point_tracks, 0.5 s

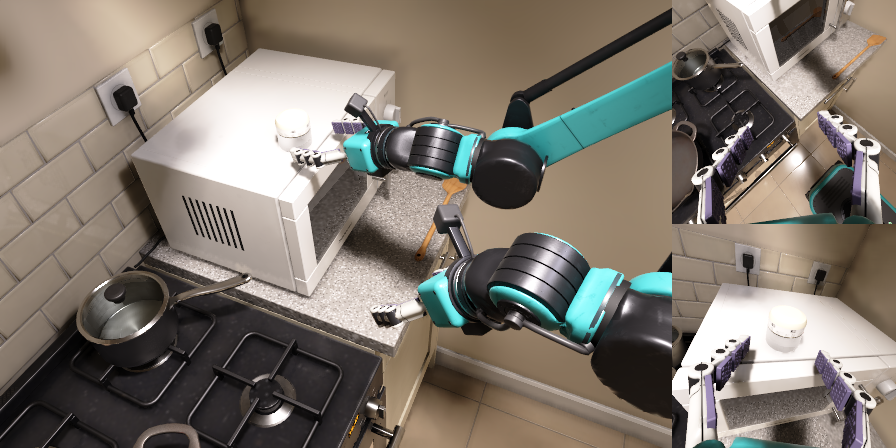R -31 -146 901, -66 -18 73, 68 -55 48, 92. L 100 95 681, -28 18 94, 85 -41 33, 92. Camera 827, -7 -71 -70
0: (365.9, 144.3, 0.814)
1: (294.4, 154.9, 0.874)
2: (339.3, 124.8, 0.929)
10: (456.5, 289.6, 0.568)
11: (443.4, 275.9, 0.700)
12: (375.8, 314.9, 0.662)

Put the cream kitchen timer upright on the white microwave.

0: (386.9, 114.1, 0.740)
1: (320.3, 154.0, 0.816)
2: (366.5, 122.2, 0.870)
10: (456.6, 289.5, 0.568)
11: (443.4, 275.9, 0.700)
12: (375.8, 314.9, 0.662)
